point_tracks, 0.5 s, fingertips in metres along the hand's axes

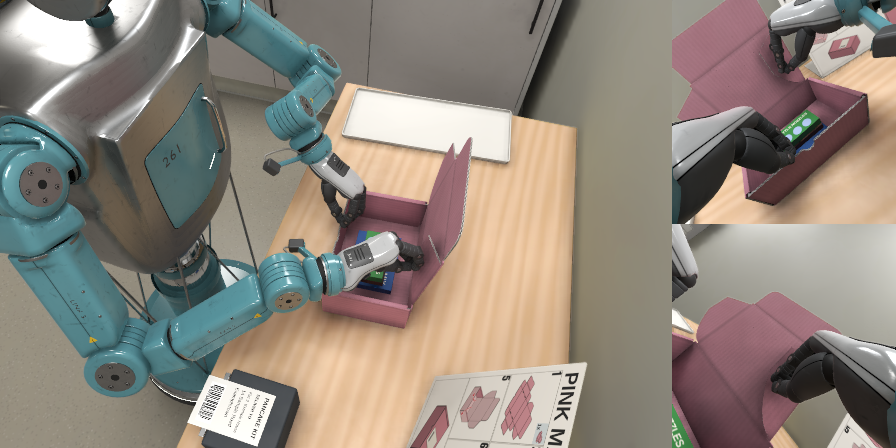R 123 64 815, 70 25 67, 66 -58 -47, 0, tips 14 39 124, 22 48 125, 5 50 124. L 11 -10 943, -2 71 70, -94 -26 23, 0, tips 15 -46 123, 22 -54 126, 5 -50 126. Base. Camera 848, 0 -58 -81
0: (361.4, 245.3, 0.735)
1: (404.6, 264.4, 0.820)
2: (413.4, 257.9, 0.811)
3 thumb: (0.014, 0.039, 0.124)
4 index: (0.022, 0.048, 0.125)
5 middle: (0.005, 0.050, 0.124)
10: (342.8, 168.4, 0.858)
11: (336.0, 216.3, 0.945)
12: (345.8, 218.9, 0.940)
13 thumb: (0.015, -0.046, 0.123)
14 index: (0.022, -0.054, 0.126)
15 middle: (0.005, -0.050, 0.126)
base: (0.000, 0.000, 0.000)

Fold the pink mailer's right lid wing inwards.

0: (339.3, 246.5, 0.734)
1: (384.7, 265.6, 0.820)
2: (393.3, 259.1, 0.810)
3 thumb: (0.014, 0.042, 0.122)
4 index: (0.021, 0.049, 0.125)
5 middle: (0.004, 0.050, 0.124)
10: (342.6, 173.6, 0.868)
11: (335.1, 220.0, 0.956)
12: (344.7, 222.7, 0.951)
13 thumb: (0.016, -0.049, 0.122)
14 index: (0.021, -0.048, 0.124)
15 middle: (0.005, -0.046, 0.125)
